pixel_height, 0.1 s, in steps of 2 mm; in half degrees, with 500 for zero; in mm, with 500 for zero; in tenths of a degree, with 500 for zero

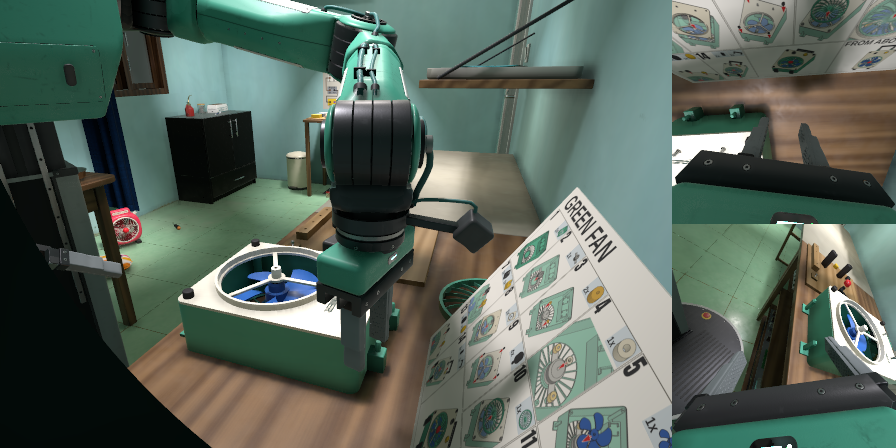R -367 290 470, 47 57 68, 79 -61 -4, 110. L 31 263 322, 1 100 1, -55 1 -83, 42. Base. Camera 1153, 0 37 93, 100 1 0

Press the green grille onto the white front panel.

R085290432 L381315443500499500500 B500500500
